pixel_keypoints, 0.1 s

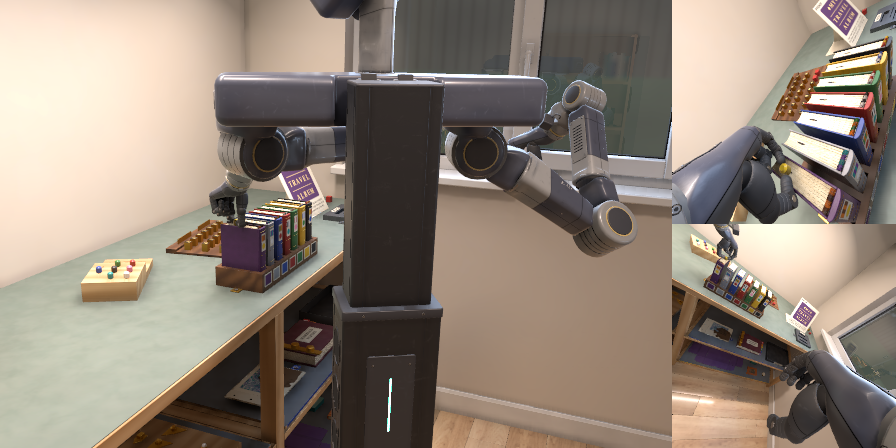R 431 -107 1488, -4 91 40, -72 -31 62, 50, tips 15 14 124, 21 79 125, 4 79 125, -13 80 122, -27 82 109. L -249 5 1546, -3 95 32, 56 28 -78, 9, tips 18 -30 106, 19 -62 108, 7 -45 63, -10 -43 56, -22 -42 51. Base. Camera 590, 2 -96 -28

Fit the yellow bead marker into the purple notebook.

R688357500694438498666424501t500500500i500501500m500500500r500500500l500500500 L394426497398500495393494499t500502500i500499500m500500500r500500500l501501500 B500500500
